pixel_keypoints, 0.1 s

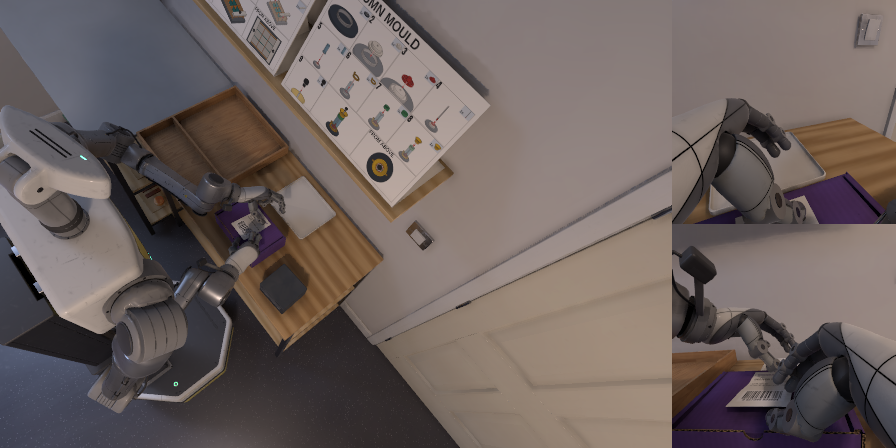R -312 44 1358, -22 -45 86, 88 -47 -2, 28, tips 15 29 135, 26 73 135, 7 73 135, -11 44 71. L -223 -30 1406, 37 69 63, -81 57 -15, 61, tips 12 -13 134, 26 -89 135, 7 -90 136, -11 -43 71. Base. Camera 1400, 19 -40 -90

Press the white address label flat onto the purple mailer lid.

R405548495398526495411516495t499499500r500499499 L419450506424499506446476506t498513499i500500500m500499500r500500500 B500500500
